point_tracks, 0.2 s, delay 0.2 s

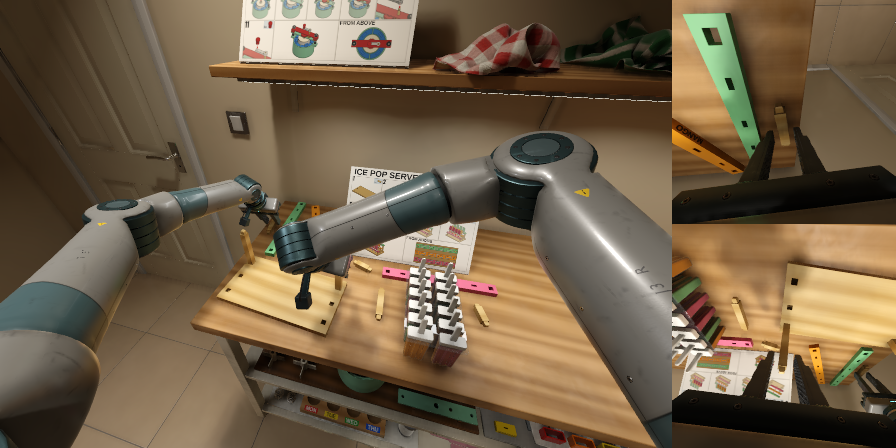R -6 108 655, 21 27 94, -94 -21 27, 36. L -251 -12 1014, 7 36 93, -99 -8 11, 36. Base. Head 14 37. Camera 1491, 0 -80 -61
0: (320.4, 258.8, 0.542)
1: (343.1, 268.1, 0.648)
2: (322.7, 262.5, 0.663)
10: (261.0, 207.2, 0.902)
11: (264.6, 219.3, 1.017)
12: (278.2, 220.4, 1.011)
base: (0.000, 0.000, 0.000)
head: (0.250, 0.645)

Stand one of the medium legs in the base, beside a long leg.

0: (320.5, 258.8, 0.542)
1: (343.2, 268.1, 0.648)
2: (322.7, 262.5, 0.663)
10: (261.4, 209.0, 0.906)
11: (264.9, 220.9, 1.021)
12: (278.5, 222.0, 1.015)
head: (0.250, 0.647)
